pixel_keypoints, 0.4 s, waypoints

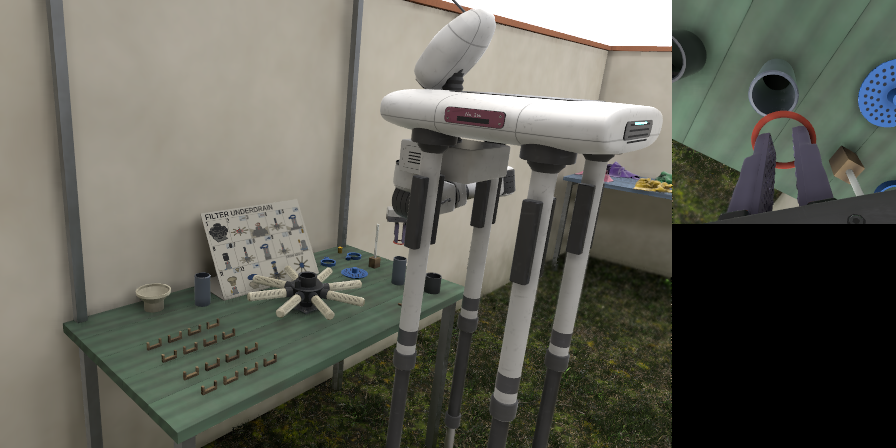R 238 58 1925, -6 96 29, -100 -5 -4, 15. Base. Camera 744, 6 -96 -28

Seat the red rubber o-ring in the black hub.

R540485459544533459532531459 B500500500
